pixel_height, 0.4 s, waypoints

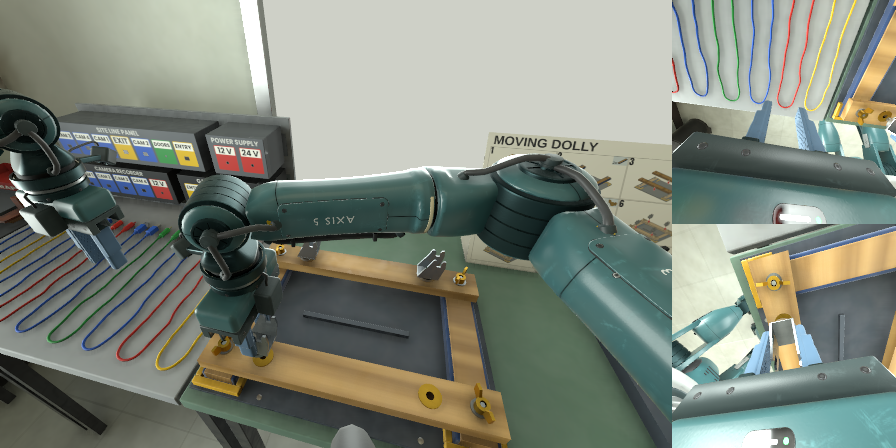R -115 363 225, -1 100 0, 23 0 97, 33. L -361 302 320, 0 100 0, 95 1 -30, 34. Base. Camera 468, 0 60 80, 100 0 0

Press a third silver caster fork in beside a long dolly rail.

R256336096500500501467 L105256165 B500500500
